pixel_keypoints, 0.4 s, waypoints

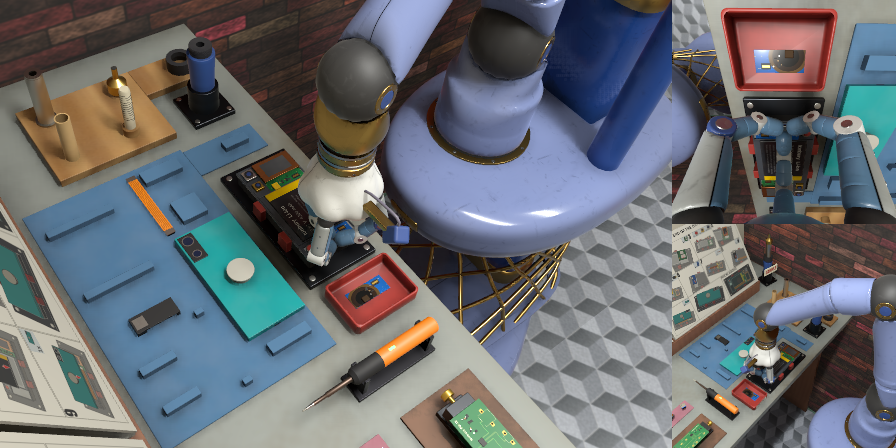R -4 22 842, -9 61 79, -99 5 -15, 5, tips 0 -10 133, 10 6 132, -8 5 133. Camera 707, 10 -60 -79

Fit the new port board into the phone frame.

R510427508507525507490527508t500504498i497498498m502499498
